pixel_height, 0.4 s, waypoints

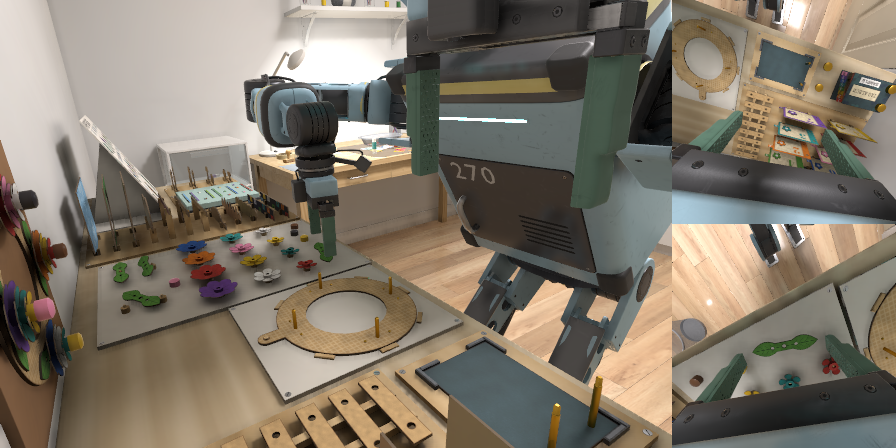R -44 269 703, 1 100 0, 26 0 -97, 110. L 98 58 258, 0 100 0, 55 0 -84, 110. Base. Camera 298, -2 33 94, 100 7 0

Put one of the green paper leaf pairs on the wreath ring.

R322245012500500500500 L492167240 B500500500
